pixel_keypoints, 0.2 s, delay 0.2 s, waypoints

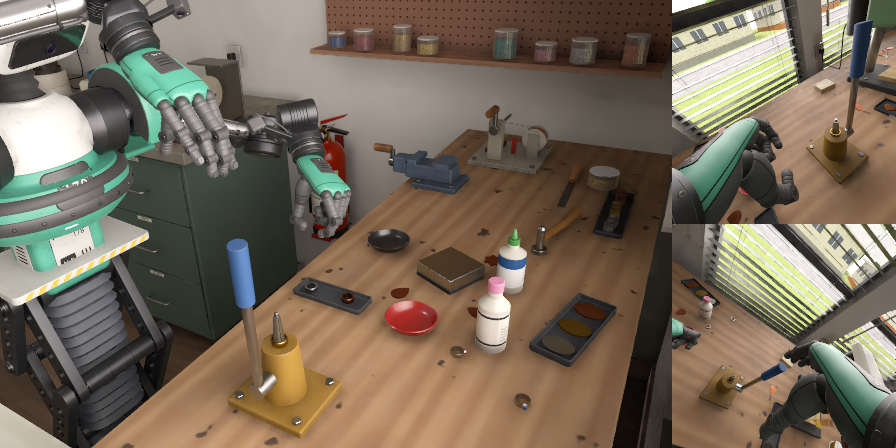R -182 -90 729, 5 89 46, 82 23 -53, 96, tips 15 -12 123, 21 106 124, 4 106 125, -13 107 122, -28 104 102. L -42 20 960, -17 97 18, -69 -25 68, 20, tips 16 -22 106, 17 -71 108, 6 -44 74, -10 -40 66, -21 -39 60. Camera 680, -5 -89 -46

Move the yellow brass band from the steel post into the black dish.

R343255499330385500391407500 L475465420454568425473582419t500501501i500499500m501500500r500500501l501501500
